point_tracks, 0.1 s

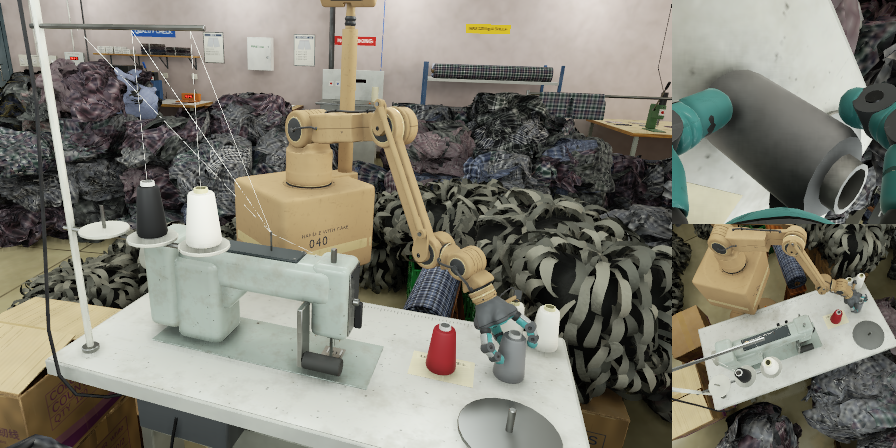R 407 286 1108, 43 89 -18, -7 -17 -98, 73, tips 0 -45 120, 41 24 120, -41 24 120. Camera 1458, 3 -94 -33
0: (485.0, 298.9, 1.130)
1: (504.3, 344.5, 1.154)
2: (516.0, 347.9, 1.063)
3: (0.000, -0.045, 0.120)
4: (0.041, 0.024, 0.120)
5: (-0.041, 0.024, 0.120)

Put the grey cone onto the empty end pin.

0: (485.0, 298.9, 1.130)
1: (504.9, 344.6, 1.150)
2: (515.5, 347.7, 1.067)
3: (0.000, -0.040, 0.120)
4: (0.037, 0.021, 0.120)
5: (-0.037, 0.021, 0.120)
